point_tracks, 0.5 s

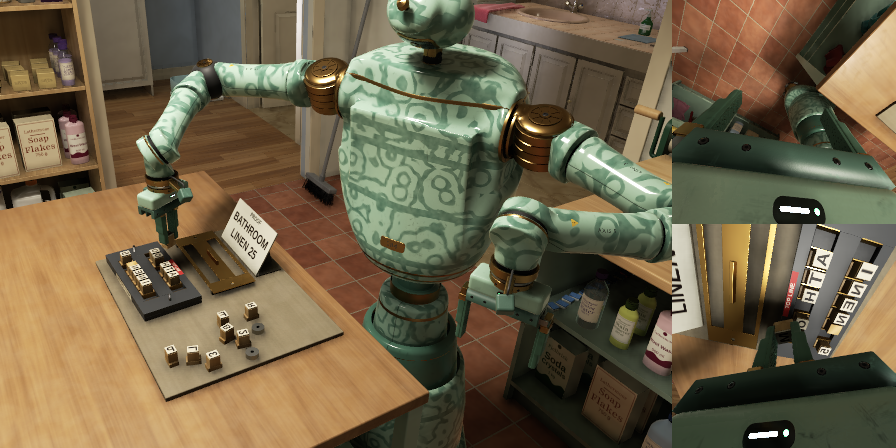R -377 26 1361, -4 87 49, -50 41 -77, 20. L 253 188 954, -4 87 49, -83 -31 47, 110. Base. Camera 799, 4 -87 -49
0: (162.0, 186.5, 1.302)
1: (173.6, 230.9, 1.376)
2: (161.1, 238.4, 1.346)
10: (509.9, 279.3, 0.895)
11: (457.8, 326.3, 0.984)
12: (536.4, 359.3, 0.923)
base: (0.000, 0.000, 0.000)

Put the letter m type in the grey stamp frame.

0: (142.6, 185.4, 1.324)
1: (154.9, 231.1, 1.390)
2: (142.6, 234.3, 1.375)
10: (509.9, 279.3, 0.895)
11: (457.7, 326.3, 0.984)
12: (536.4, 359.3, 0.923)
